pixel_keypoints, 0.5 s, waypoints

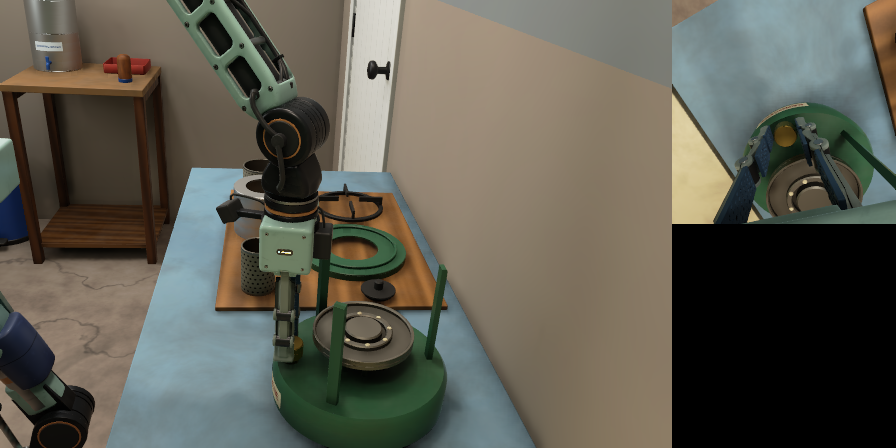R -66 148 768, -7 90 44, 6 -43 90, 36. Base. Camera 568, 7 -90 -44

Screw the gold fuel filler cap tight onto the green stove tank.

R456550492470680509436656478 B500500500
